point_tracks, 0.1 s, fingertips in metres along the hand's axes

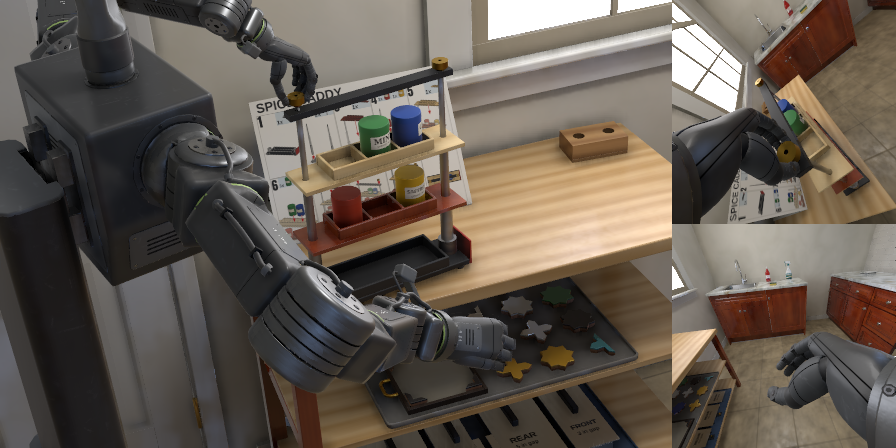R 193 153 1497, 16 22 96, 99 0 -16, 24, tips 13 21 104, 18 58 106, 3 58 105, -11 58 103, -23 60 91. L -69 -214 1890, 8 85 52, -90 29 -34, 22, tips 13 -22 104, 18 -58 105, 3 -57 104, -11 -53 102, -23 -56 92. Base. Camera 1234, -9 -85 -52
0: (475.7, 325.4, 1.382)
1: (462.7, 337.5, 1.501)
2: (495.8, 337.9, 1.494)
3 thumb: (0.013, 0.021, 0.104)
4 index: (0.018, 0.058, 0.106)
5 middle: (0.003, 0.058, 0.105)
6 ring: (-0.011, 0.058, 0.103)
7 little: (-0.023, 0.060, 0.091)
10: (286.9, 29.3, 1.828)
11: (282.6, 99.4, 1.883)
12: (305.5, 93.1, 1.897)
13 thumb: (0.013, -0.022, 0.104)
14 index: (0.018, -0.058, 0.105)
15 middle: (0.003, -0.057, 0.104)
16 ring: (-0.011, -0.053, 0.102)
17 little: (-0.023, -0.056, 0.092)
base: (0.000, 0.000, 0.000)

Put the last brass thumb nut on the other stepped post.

0: (475.5, 325.4, 1.382)
1: (462.5, 337.5, 1.501)
2: (495.6, 337.9, 1.494)
10: (285.9, 29.3, 1.830)
11: (285.7, 98.2, 1.887)
12: (300.5, 94.1, 1.897)
13 thumb: (0.015, -0.041, 0.098)
14 index: (0.017, -0.045, 0.101)
15 middle: (0.004, -0.052, 0.103)
